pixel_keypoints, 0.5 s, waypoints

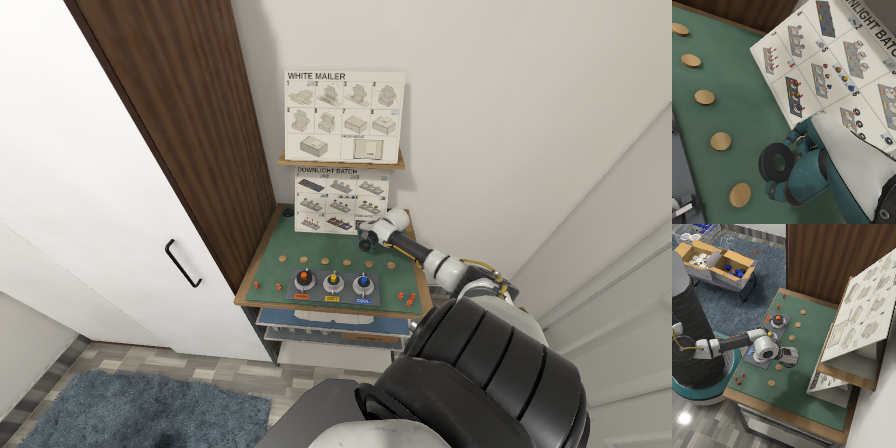R 122 80 904, 1 74 68, -52 -57 64, 34, tips 15 12 124, 15 80 125, 6 44 66, -9 40 58, -21 40 53. Base. Head -43 42. Camera 754, 0 -74 -67

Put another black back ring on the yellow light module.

R509521401512558419503552401t501518498i502482497m500501496r499501499l500501499 B500500500
